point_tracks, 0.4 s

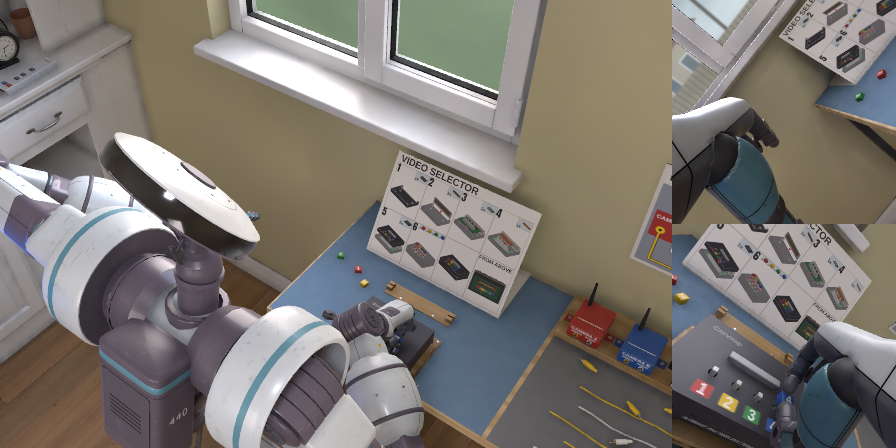R 155 281 1796, 23 66 72, 65 -65 39, 2, tips 24 42 133, 27 73 135, 9 56 78. L -267 23 1987, 13 30 95, -75 66 -11, 81, tips 21 11 153, 21 -127 153, 9 -54 93. Base. Camera 1549, -1 -71 -71
0: (390.5, 310.2, 1.710)
1: (396.1, 341.8, 1.791)
2: (401.8, 335.3, 1.800)
3: (0.024, 0.042, 0.133)
4: (0.027, 0.073, 0.135)
5: (0.009, 0.056, 0.078)
10: (223.6, 217.7, 1.874)
11: (221.2, 243.8, 1.982)
12: (249.9, 219.1, 1.993)
13: (0.021, 0.011, 0.153)
14: (0.021, -0.127, 0.153)
15: (0.009, -0.054, 0.093)
base: (0.000, 0.000, 0.000)

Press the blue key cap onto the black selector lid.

0: (390.3, 312.7, 1.716)
1: (396.2, 343.8, 1.798)
2: (401.3, 338.0, 1.806)
3: (0.025, 0.050, 0.129)
4: (0.028, 0.065, 0.131)
5: (0.009, 0.055, 0.079)
10: (223.6, 217.9, 1.874)
11: (221.2, 244.1, 1.982)
12: (250.0, 219.4, 1.993)
14: (0.021, -0.128, 0.153)
